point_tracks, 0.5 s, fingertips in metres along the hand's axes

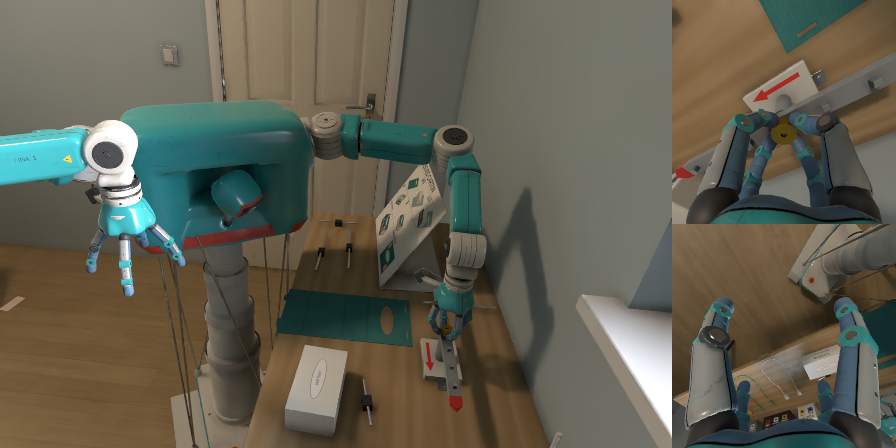R -349 69 764, -5 87 49, 98 -6 20, 126, tips 0 -73 123, 72 0 123, 0 72 123, -72 0 123. L 251 238 987, -5 87 49, -15 -49 86, 22, tips 0 18 123, 17 0 123, 0 -18 124, -19 0 123. Base. Camera 780, 5 -87 -49
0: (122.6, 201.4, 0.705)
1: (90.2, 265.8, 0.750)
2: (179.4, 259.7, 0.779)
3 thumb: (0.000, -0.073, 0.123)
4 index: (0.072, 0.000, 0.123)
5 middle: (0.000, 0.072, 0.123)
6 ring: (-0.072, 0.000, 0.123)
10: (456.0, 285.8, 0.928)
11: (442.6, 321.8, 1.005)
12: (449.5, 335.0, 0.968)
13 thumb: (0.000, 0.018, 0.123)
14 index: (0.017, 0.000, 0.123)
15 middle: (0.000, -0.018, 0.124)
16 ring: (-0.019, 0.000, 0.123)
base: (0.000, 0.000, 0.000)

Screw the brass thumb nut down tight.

0: (122.7, 201.4, 0.705)
1: (90.3, 265.8, 0.750)
2: (179.5, 259.7, 0.778)
10: (456.0, 286.1, 0.928)
11: (434.2, 325.4, 0.994)
12: (457.9, 331.5, 0.981)
13 thumb: (0.000, 0.022, 0.123)
14 index: (0.023, 0.000, 0.123)
15 middle: (0.000, -0.023, 0.124)
16 ring: (-0.023, 0.000, 0.123)
